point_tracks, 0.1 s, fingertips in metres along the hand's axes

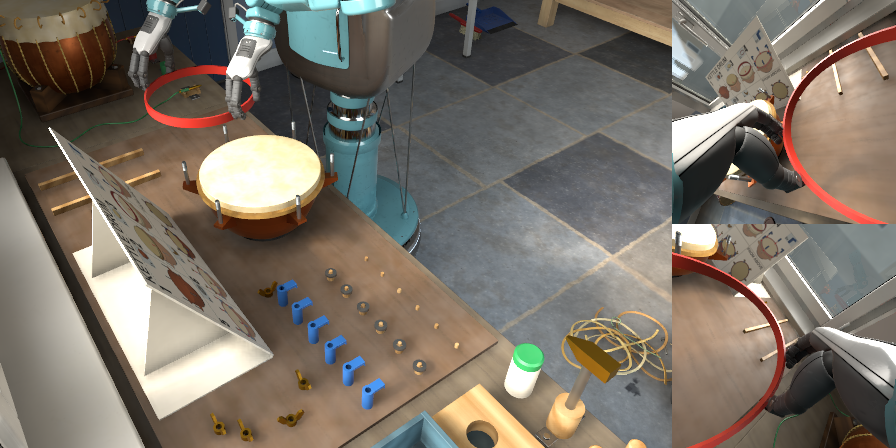R -398 -325 1327, 0 74 67, -55 56 -62, 58, tips 10 11 124, 18 85 125, 4 82 125. L -189 -253 1245, 2 75 66, 38 -62 69, 59, tips 12 -10 125, 20 -85 126, 4 -83 125. Base. Camera 790, -1 -75 -67
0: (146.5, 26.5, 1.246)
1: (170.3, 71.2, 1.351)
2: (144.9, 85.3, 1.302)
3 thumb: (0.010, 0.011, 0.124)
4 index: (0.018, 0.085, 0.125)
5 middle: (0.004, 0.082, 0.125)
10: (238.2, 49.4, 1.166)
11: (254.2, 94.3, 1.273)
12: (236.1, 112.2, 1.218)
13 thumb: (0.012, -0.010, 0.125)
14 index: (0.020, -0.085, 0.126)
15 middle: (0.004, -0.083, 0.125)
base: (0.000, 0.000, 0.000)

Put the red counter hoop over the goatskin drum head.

0: (154.0, 15.3, 1.226)
1: (178.5, 62.4, 1.327)
2: (151.9, 75.1, 1.283)
3 thumb: (0.015, 0.012, 0.124)
4 index: (0.021, 0.082, 0.125)
5 middle: (0.004, 0.083, 0.125)
10: (237.3, 40.8, 1.133)
11: (252.4, 90.0, 1.232)
12: (236.0, 102.9, 1.194)
13 thumb: (0.016, -0.021, 0.124)
14 index: (0.021, -0.077, 0.125)
15 middle: (0.004, -0.080, 0.124)
